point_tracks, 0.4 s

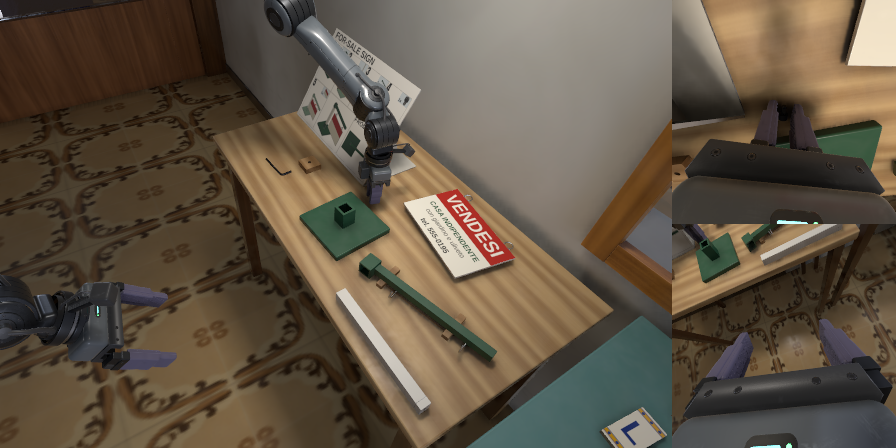R -274 163 641, 59 28 75, 36 75 -56, 94. L 103 -78 1133, -3 68 73, 19 72 -66, 21. Base. Camera 790, 3 -68 -74
0: (77.2, 319.1, 0.550)
1: (155.1, 296.4, 0.673)
2: (163.7, 361.5, 0.608)
10: (376.8, 160.3, 1.045)
11: (374.3, 199.8, 1.119)
12: (370.5, 189.7, 1.147)
base: (0.000, 0.000, 0.000)

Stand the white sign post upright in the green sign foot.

0: (77.0, 319.1, 0.550)
1: (154.9, 296.5, 0.672)
2: (163.5, 361.5, 0.608)
10: (372.8, 160.8, 1.044)
11: (370.4, 200.3, 1.118)
12: (366.8, 190.2, 1.145)
